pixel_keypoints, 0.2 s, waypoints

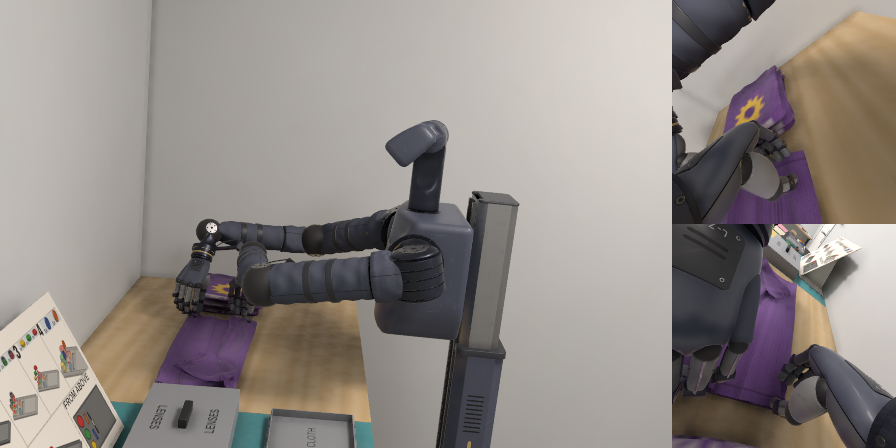R -379 233 2082, -9 97 21, -20 19 -96, 27, tips 15 26 125, 21 67 126, 4 68 125, -12 68 122, -27 70 109. L -238 247 2086, -9 97 21, 22 22 -95, 25, tips 15 -27 125, 21 -67 125, 4 -67 125, -13 -68 121, -27 -70 109. Base. Camera 1536, 9 -97 -21

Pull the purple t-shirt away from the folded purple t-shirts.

R362567500t500500500i500500500m500499500r500500500l500500500 L415573501413640503411632499t500500500i500500500m500500500r500500500l500500500 B500500500
